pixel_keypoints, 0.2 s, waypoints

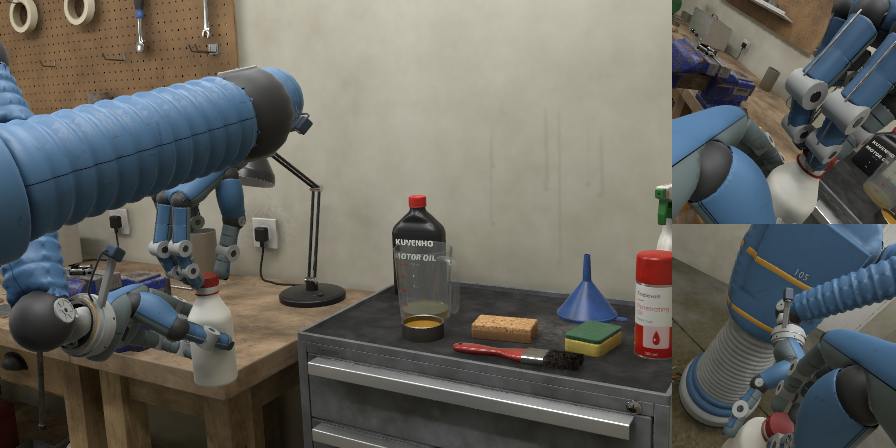R -211 74 1244, 4 98 20, -77 15 -61, 28, tips 27 48 198, 42 102 200, 11 101 199, -19 69 90. L -207 180 1261, 83 35 44, 41 15 -90, 63, tips 28 -29 198, 36 -117 200, 8 -118 199, -22 -113 193. Camera 490, -6 -98 -19

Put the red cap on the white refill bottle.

R363461499379567495360573502t504533489i497483495m499484494r500499501 L306628500380669505369652495t500465492i500519497m499510498r500504499
